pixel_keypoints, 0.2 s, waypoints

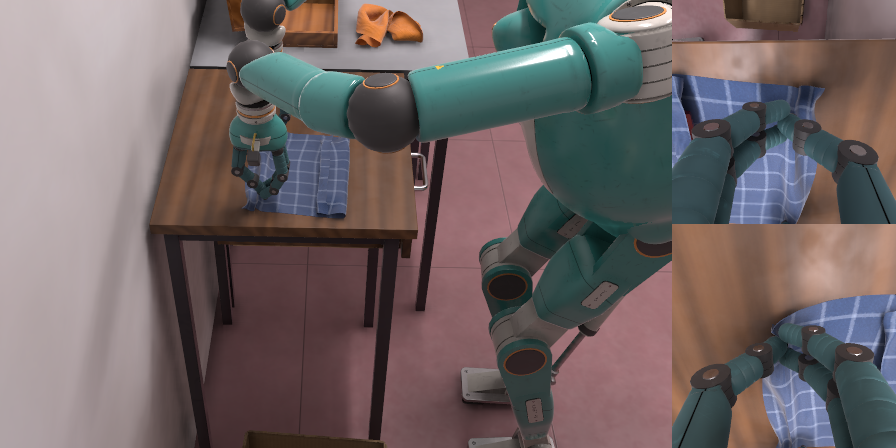R -121 -174 1506, -1 73 68, 100 6 -4, 0, tips 0 -6 146, 12 4 147, -12 2 147. L -121 -61 1384, 1 73 68, -100 -4 6, 0, tips 0 4 144, 12 -3 145, -12 -4 146. Base. Camera 1693, 2 -73 -68

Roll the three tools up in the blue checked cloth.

R430269500426354500440355500t500514493i500490495m500488494 L422354503418440503436442503t500515502i500486501m500486501 B500500500
